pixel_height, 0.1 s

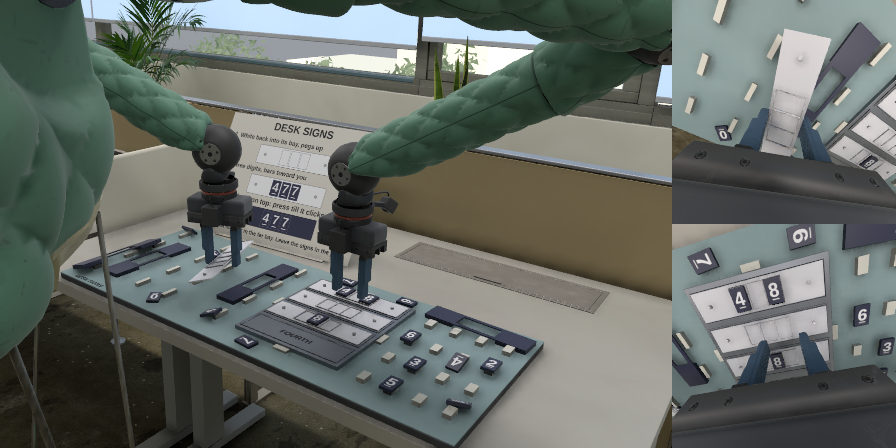R 39 482 1036, 0 100 0, 82 0 -58, 42. L -197 482 1147, 3 100 -1, 96 -3 -27, 43. Camera 560, 1 34 94, 100 -3 0

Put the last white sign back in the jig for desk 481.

R375279077500499500500 L238267078500465501494
